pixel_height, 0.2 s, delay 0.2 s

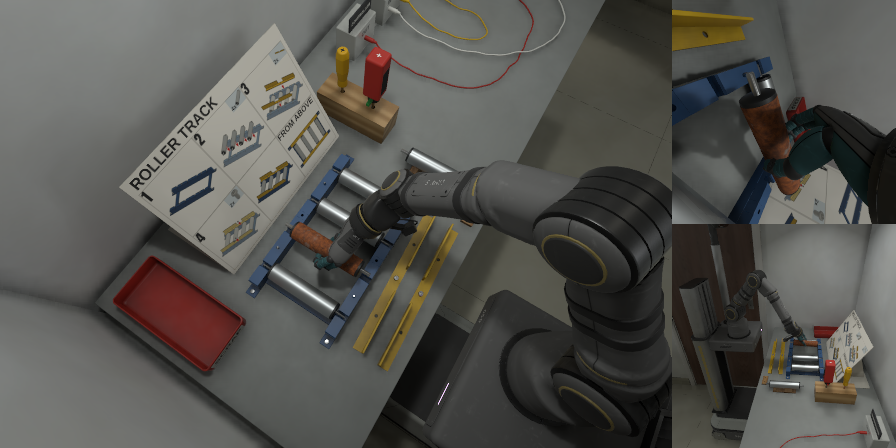R -17 726 219, -42 87 27, -55 0 -84, 32, tips 13 16 104, 19 60 105, 6 61 105. Base. Camera 813, 0 94 35, 100 0 0

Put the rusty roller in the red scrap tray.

R318256090500500500485t502526492i499487496m499487495
